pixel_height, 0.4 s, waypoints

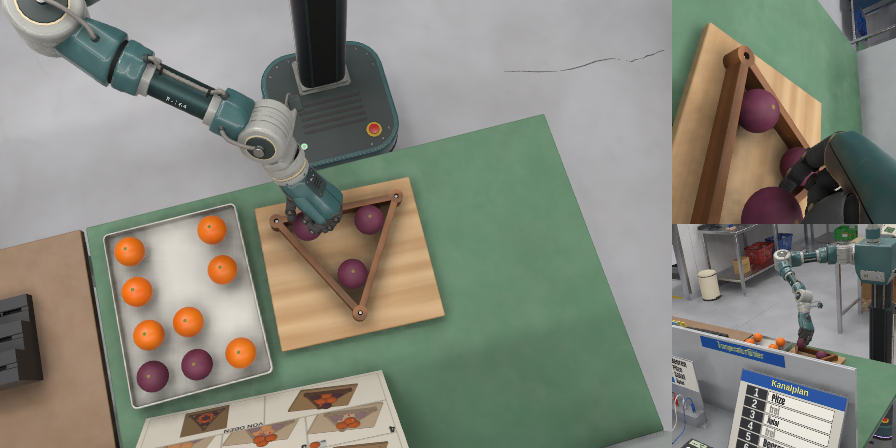R -43 1001 260, -23 91 -33, 94 13 -31, 29, tips 15 15 125, 15 75 125, 7 45 63, -10 42 56, -22 42 51. Base. Camera 1100, 0 97 25, 100 0 0

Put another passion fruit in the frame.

R313227065500500500485t501512499i501489498m500500500r500500500l500500500 B500500500
